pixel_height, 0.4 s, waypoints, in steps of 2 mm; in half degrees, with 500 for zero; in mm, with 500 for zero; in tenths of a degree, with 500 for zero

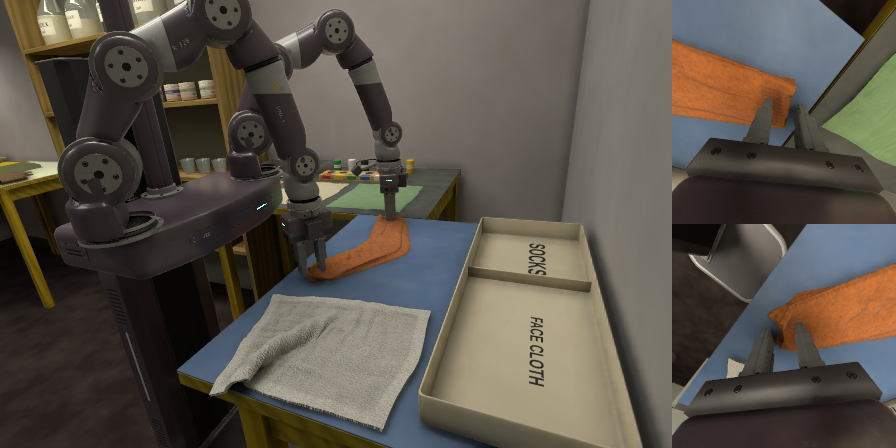R -84 364 720, 0 100 0, 90 1 44, 32. L 122 363 1011, 0 100 0, 13 0 99, 32. Base. Camera 1188, -3 35 94, 100 9 0

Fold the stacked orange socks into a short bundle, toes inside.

R307264415501500499519 L389209415498500500512 B501500500
